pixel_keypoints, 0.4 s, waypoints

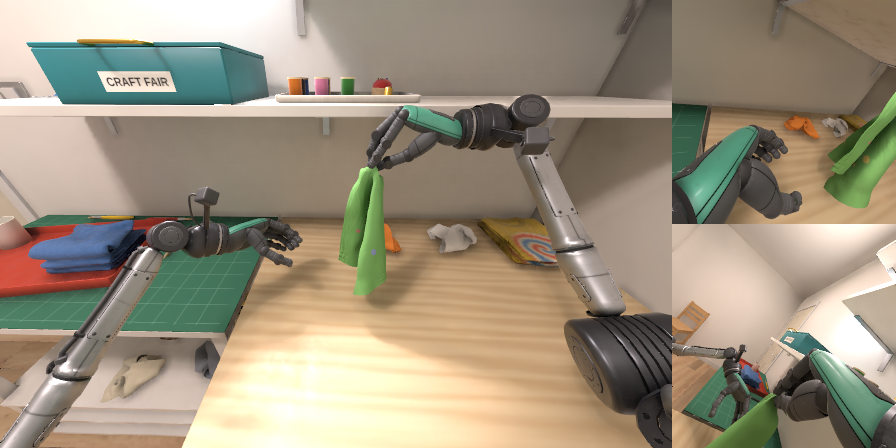R 68 -107 387, -71 55 44, -70 -63 -33, 0, tips 13 39 125, 21 50 125, 2 48 126, -13 47 122, -28 49 109. L -98 57 494, 82 52 24, -10 53 -84, 57, tips 15 -11 124, 21 -83 125, 4 -83 125, -12 -84 121, -28 -85 110. Base. Head 0 20. Camera 457, 0 -84 -54

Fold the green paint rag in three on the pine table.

R601325500542411500535399500t505533484i497482492m503490494l500501500 L405495499450556493459521505t500500500i500500500m500500500r500500500l500500500 B500500500 E500501
